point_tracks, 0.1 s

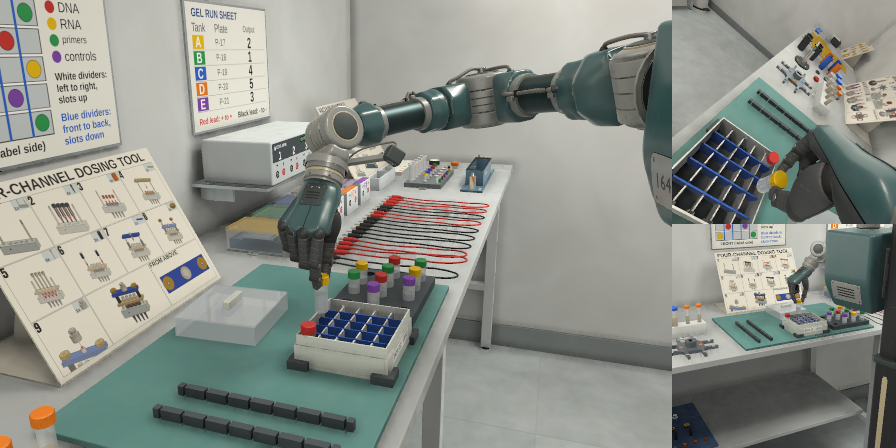R -23 78 849, 1 95 31, -35 29 -89, 10, tips 15 28 124, 16 60 125, 7 45 63, -10 42 56, -22 42 51. Camera 439, -2 -96 -28
0: (317.5, 196.9, 0.811)
1: (323.0, 272.1, 0.862)
2: (315.4, 279.7, 0.835)
3: (0.015, 0.028, 0.124)
4: (0.016, 0.060, 0.125)
5: (0.007, 0.045, 0.063)
6: (-0.010, 0.042, 0.056)
7: (-0.022, 0.042, 0.051)

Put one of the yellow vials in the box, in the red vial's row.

0: (318.2, 199.4, 0.813)
1: (322.5, 275.5, 0.858)
2: (317.5, 280.7, 0.841)
3: (0.016, 0.039, 0.121)
4: (0.017, 0.049, 0.122)
7: (-0.021, 0.041, 0.051)
